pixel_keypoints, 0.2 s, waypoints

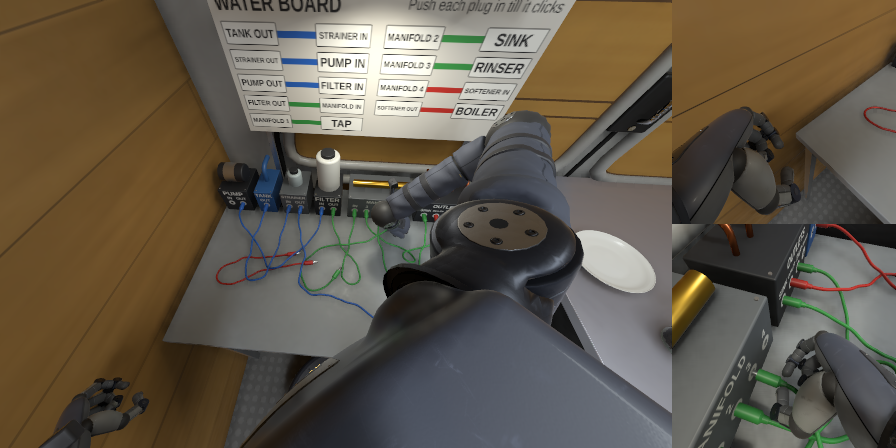R 197 -5 824, -20 6 98, 96 23 18, 6, tips 17 31 106, 19 60 108, 7 45 63, -10 43 56, -22 42 51. L -395 326 443, 21 14 97, 90 35 -25, 14, tips 17 -27 106, 17 -67 108, 7 -43 75, -10 -40 66, -22 -39 59. Base. Head -43 54. Camera 702, 0 -58 -81

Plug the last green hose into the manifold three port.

R569492499550496500555498498t501506500i500495500m500499512r500497510l501498509 L214815499308752498294736501t500500500i500501500m500500500r500500500l500500500 B500500500 E501500
